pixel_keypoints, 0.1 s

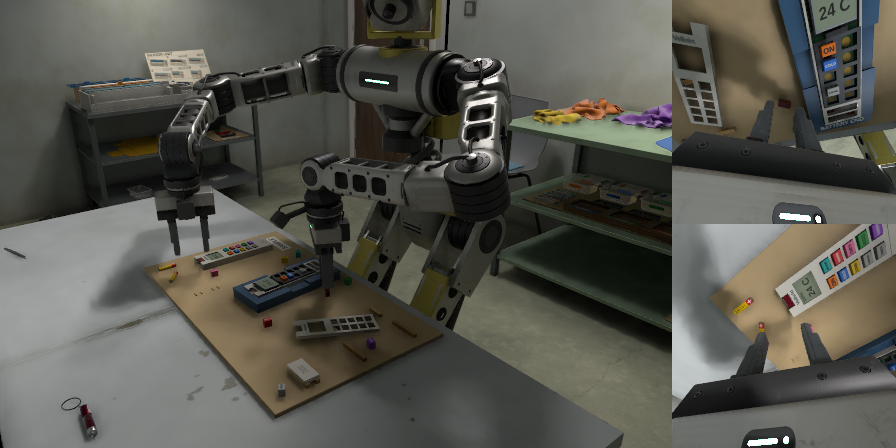R -298 47 1132, 3 92 38, 97 -12 23, 47. L -18 101 1045, 3 93 37, -14 -37 92, 29. Base. Camera 1250, -2 -93 -38

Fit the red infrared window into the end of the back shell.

R326449517318536509349524523 L487490500488569500491587500 B500500500
